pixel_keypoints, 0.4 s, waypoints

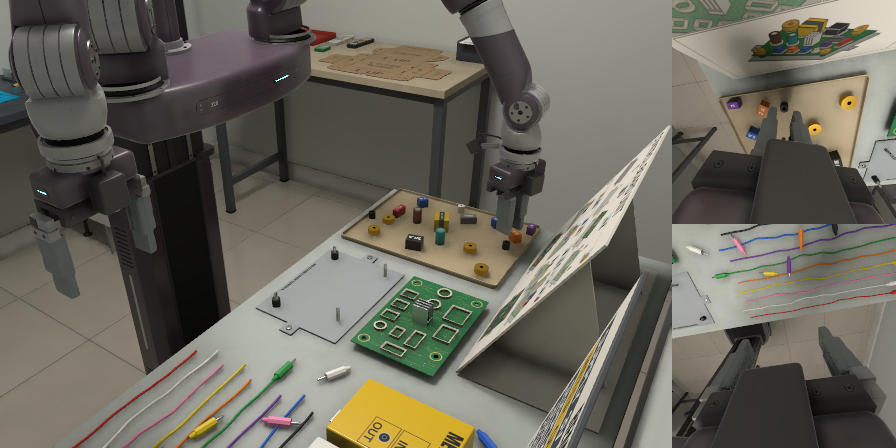R -256 42 669, 2 86 50, -57 43 -71, 94. L 319 0 1093, 2 87 49, -82 30 -49, 21. Base. Camera 606, -2 -87 -50

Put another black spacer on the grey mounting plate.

R247408500 L676437519660530517677518519 B500500500
